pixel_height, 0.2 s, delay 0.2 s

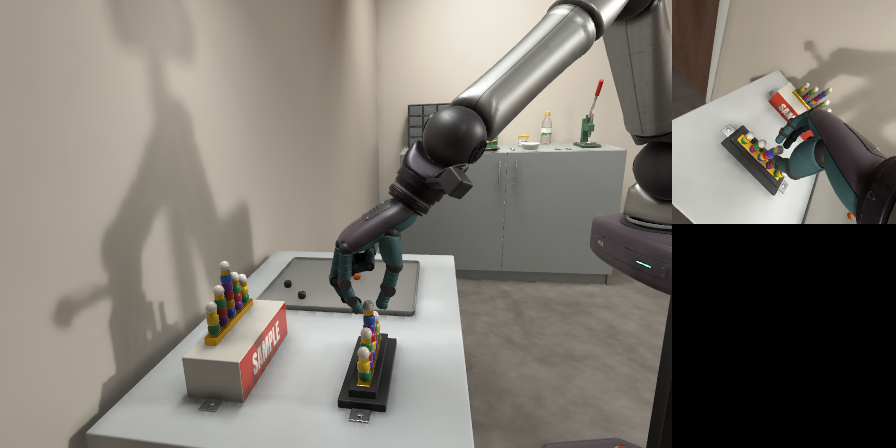R 32 255 549, 0 100 1, -100 0 -5, 18, tips 15 30 125, 24 63 125, 6 63 126, -10 41 61, -22 40 56. Base. Camera 365, -1 26 97, 100 5 0

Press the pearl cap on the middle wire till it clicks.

R369290123500500500501t500500499i500500500m500500500r500500503l500499504
